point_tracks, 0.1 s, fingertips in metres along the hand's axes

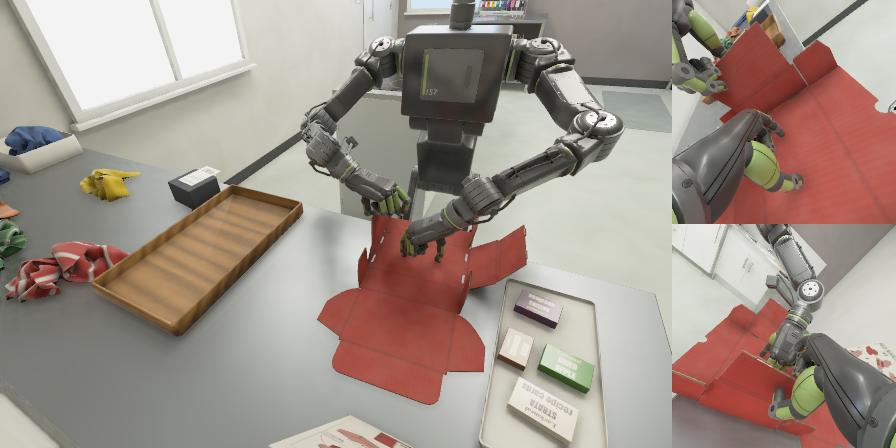R 126 -16 797, 31 83 47, 84 -1 -55, 26, tips 17 18 107, 17 75 107, 6 44 74, -10 41 66, -21 39 60. L 211 78 830, 5 80 60, 96 13 -26, 45, tips 16 -5 125, 15 -86 125, 6 -44 73, -10 -41 64, -21 -39 58. Base. Camera 1450, -6 -80 -60
0: (374.8, 171.3, 0.741)
1: (378.8, 216.5, 0.810)
2: (396.6, 216.2, 0.784)
3 thumb: (0.017, 0.018, 0.107)
4 index: (0.017, 0.075, 0.107)
5 middle: (0.006, 0.044, 0.074)
6 ring: (-0.010, 0.041, 0.066)
7 little: (-0.021, 0.039, 0.060)
10: (424.6, 215.1, 0.758)
11: (432.8, 256.2, 0.822)
12: (406.2, 252.1, 0.839)
13 thumb: (0.016, -0.005, 0.125)
14 index: (0.015, -0.086, 0.125)
15 middle: (0.006, -0.044, 0.073)
16 ring: (-0.010, -0.041, 0.064)
17 little: (-0.021, -0.039, 0.058)
base: (0.000, 0.000, 0.000)

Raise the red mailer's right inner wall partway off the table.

0: (355.5, 171.2, 0.760)
1: (361.7, 215.3, 0.828)
2: (377.8, 214.8, 0.804)
3 thumb: (0.017, 0.020, 0.106)
5 middle: (0.006, 0.044, 0.075)
6 ring: (-0.010, 0.040, 0.065)
10: (425.2, 220.0, 0.768)
11: (433.7, 260.2, 0.832)
12: (406.6, 255.9, 0.849)
13 thumb: (0.015, -0.005, 0.124)
14 index: (0.015, -0.090, 0.125)
